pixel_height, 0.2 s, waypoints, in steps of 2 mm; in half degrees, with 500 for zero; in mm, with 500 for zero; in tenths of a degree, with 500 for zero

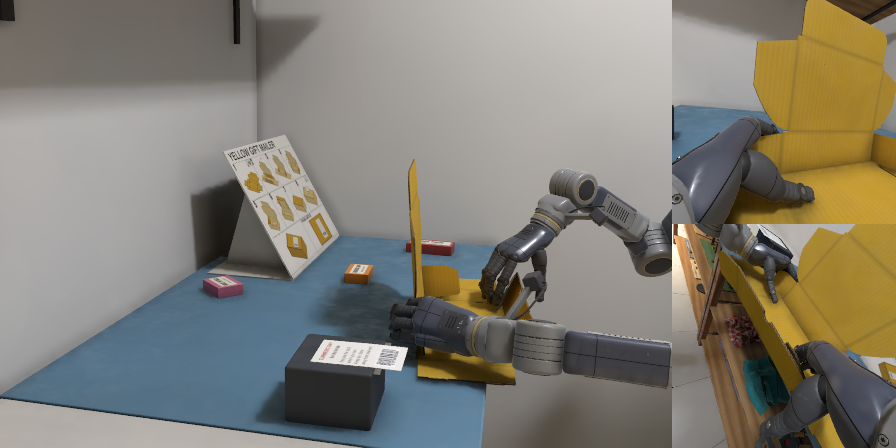R 345 410 1279, -7 100 -3, -90 -7 -43, 90, tips 15 -5 124, 21 100 125, 4 99 126, -13 100 122, -28 99 105. L 150 405 1101, -17 51 84, 88 46 -10, 64, tips 27 -2 126, 21 -74 125, 4 -87 125, -12 -85 122, -27 -87 109. Base. Camera 1253, 0 21 98, 100 -1 0

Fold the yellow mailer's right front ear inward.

R515287429500499500500t500501500i501500500m500500500r500500500l500501500 L424333415497500504510t466512494i500502500m500500500r500500500l500501500 B500500500
